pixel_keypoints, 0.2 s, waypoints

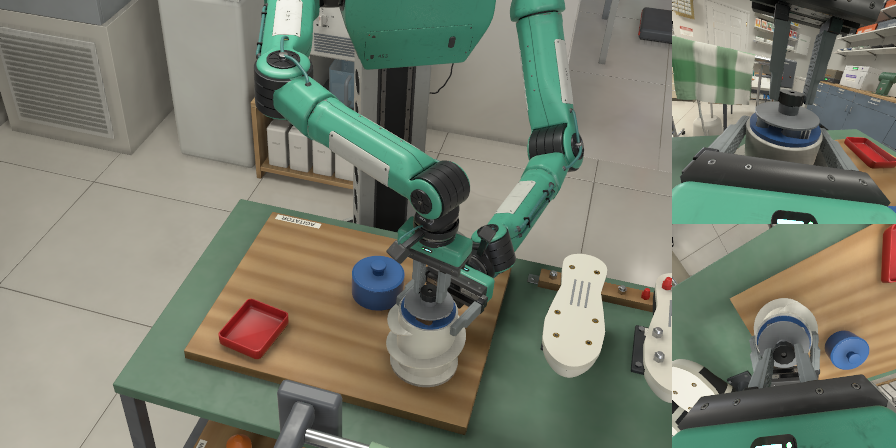R 155 108 1403, 1 76 65, -83 -35 43, 30. L 157 150 1441, -63 50 -59, -77 -40 49, 99. Base. Camera 1184, -1 -77 -64

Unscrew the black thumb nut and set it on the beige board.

R597514500599597507586596493 L629575500567612498616651504 B500500500
